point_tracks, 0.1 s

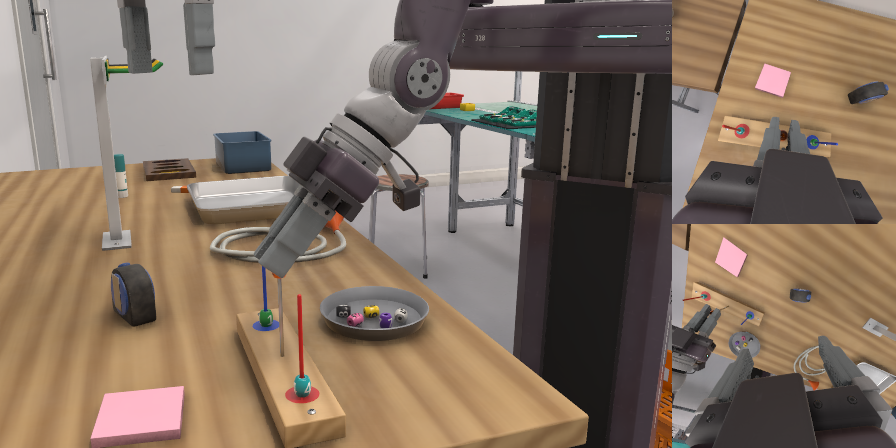R -190 -183 743, 2 96 28, -81 -15 57, 94. L -61 33 649, -60 80 3, -31 -26 92, 15. Camera 344, -1 -96 -28
0: (158.5, -51.4, 0.710)
1: (203.0, 62.6, 0.711)
2: (136.3, 61.6, 0.776)
10: (345.4, 158.7, 0.646)
11: (269.6, 250.7, 0.665)
12: (277.4, 261.4, 0.633)

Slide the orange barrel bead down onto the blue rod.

0: (159.1, -51.6, 0.710)
1: (203.3, 62.5, 0.711)
2: (136.6, 61.4, 0.776)
10: (343.4, 128.0, 0.638)
11: (268.7, 224.3, 0.650)
12: (273.2, 229.7, 0.632)
